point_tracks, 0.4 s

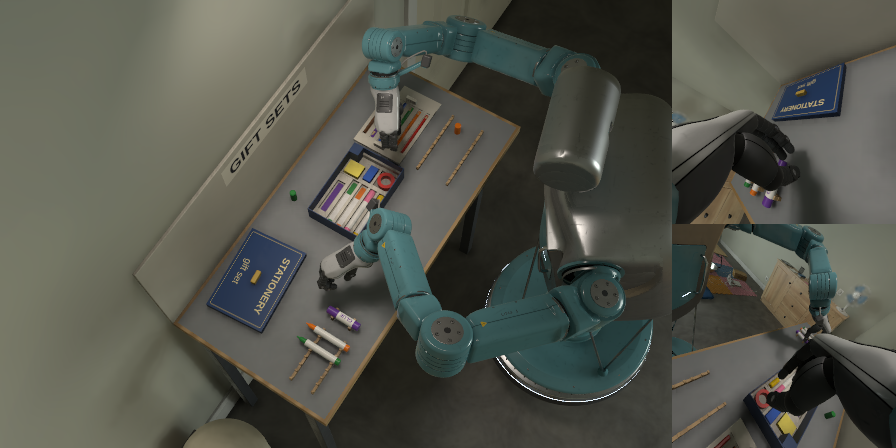R 132 -187 1877, 21 43 88, -19 90 -40, 13, tips 15 27 124, 15 66 126, 6 44 74. L 8 119 1848, 3 47 88, 93 -33 14, 19, tips 15 -30 124, 24 -63 125, 7 -64 126. Base. Camera 1799, -7 -41 -91
0: (386.5, 107.5, 1.772)
1: (396.2, 131.3, 1.884)
2: (393.8, 144.2, 1.871)
3: (0.015, 0.027, 0.124)
4: (0.015, 0.066, 0.126)
5: (0.006, 0.044, 0.074)
10: (337.1, 254.2, 1.742)
11: (347.2, 275.2, 1.851)
12: (330.5, 281.3, 1.845)
13: (0.015, -0.030, 0.124)
14: (0.024, -0.063, 0.125)
15: (0.007, -0.064, 0.126)
base: (0.000, 0.000, 0.000)

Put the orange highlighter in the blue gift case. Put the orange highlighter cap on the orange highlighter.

0: (430.6, 99.3, 1.839)
1: (430.1, 121.1, 1.955)
2: (434.2, 133.2, 1.941)
4: (0.015, 0.066, 0.125)
10: (331.6, 295.9, 1.723)
11: (337.7, 313.4, 1.835)
12: (325.4, 325.9, 1.820)
